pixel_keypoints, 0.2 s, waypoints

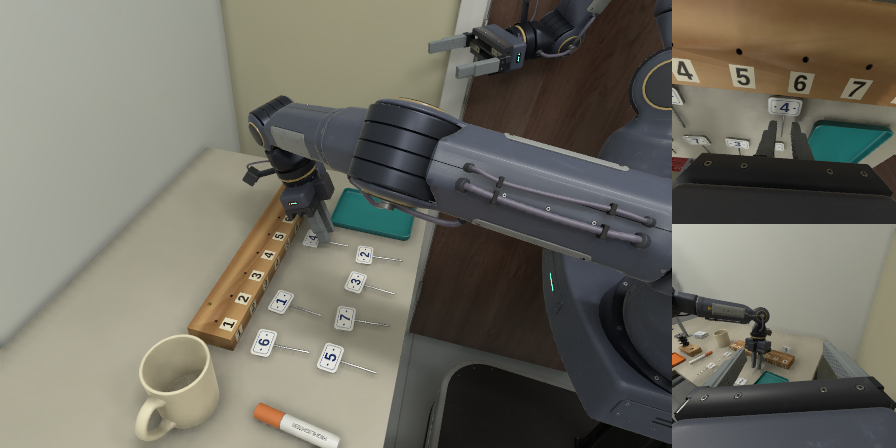R 206 -304 773, -96 24 -10, -24 -65 72, 110. L -20 14 785, 33 77 54, 26 -62 74, 20. Camera 553, 3 -75 -66

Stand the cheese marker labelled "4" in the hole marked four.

R670233500627273500596234500 L464437508491506508486526508
